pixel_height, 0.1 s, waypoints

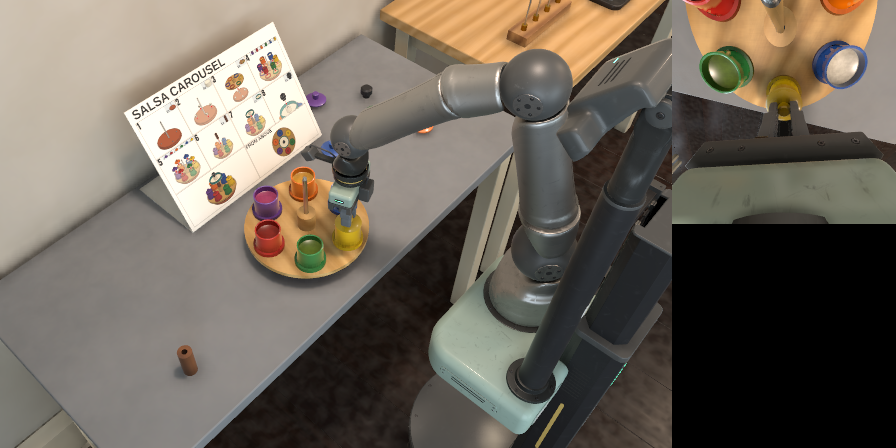R 30 1083 893, -1 100 0, 36 1 93, 17. Base. Camera 1203, 0 78 63, 100 0 0

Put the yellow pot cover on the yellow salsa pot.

R348215120501500500515 B500500500
